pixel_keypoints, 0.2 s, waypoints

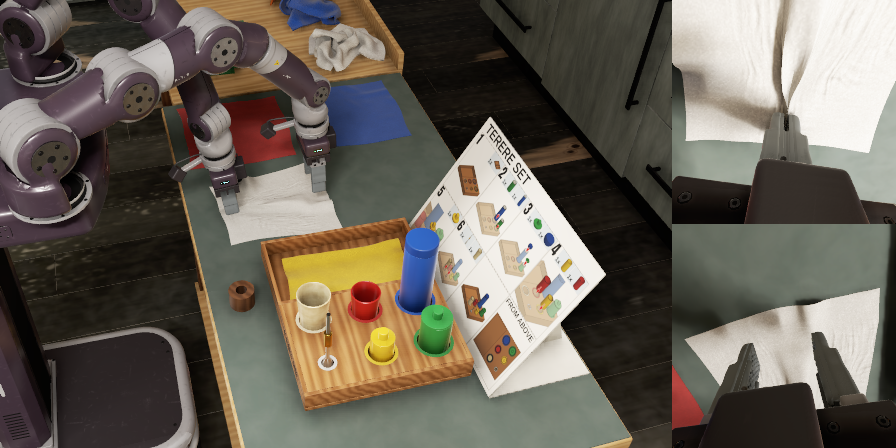R -44 -99 1712, 3 72 69, 27 66 -70, 52. L -218 -36 1697, 10 71 70, 25 66 -71, 2. Base. Camera 1158, 2 -73 -68

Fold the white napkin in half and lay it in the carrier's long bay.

R474372508473424508481455508 L384407500396477501394468499 B500500500
